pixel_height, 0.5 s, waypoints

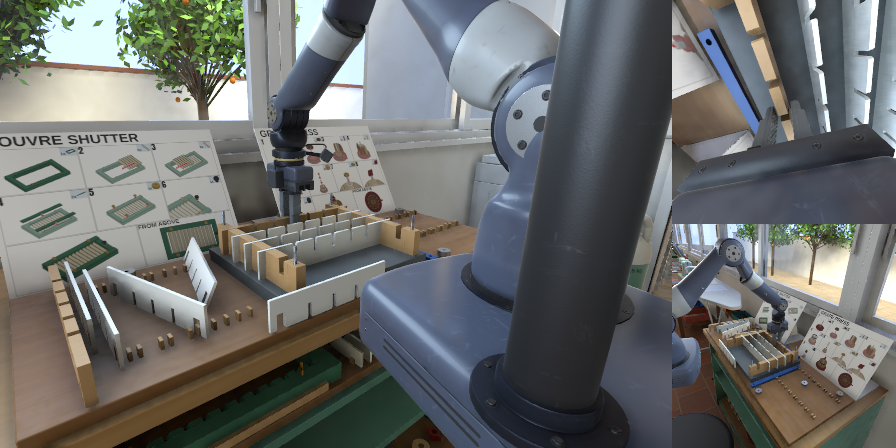R -95 233 785, 0 100 -1, 65 -1 -76, 22. Base. Camera 317, 0 29 96, 100 -2 0

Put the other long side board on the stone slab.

R277205126500481500500 B500500500
